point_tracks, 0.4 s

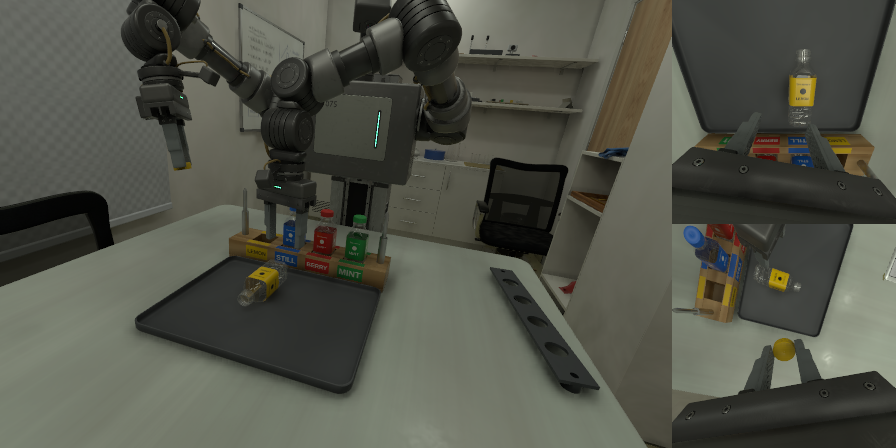R -283 -117 579, 13 96 24, 20 21 -96, 30. L -103 26 637, -8 94 33, -86 -23 46, 63. Base. Camera 370, 9 -94 -33
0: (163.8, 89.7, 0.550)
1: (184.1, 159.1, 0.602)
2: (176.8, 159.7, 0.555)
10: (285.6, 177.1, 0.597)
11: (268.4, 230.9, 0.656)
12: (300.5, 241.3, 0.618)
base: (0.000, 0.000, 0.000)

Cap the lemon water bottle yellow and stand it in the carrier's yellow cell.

0: (158.6, 65.2, 0.584)
1: (181.5, 131.5, 0.620)
2: (179.7, 130.3, 0.601)
10: (260.5, 201.4, 0.587)
11: (242.0, 255.2, 0.638)
12: (278.0, 264.6, 0.614)
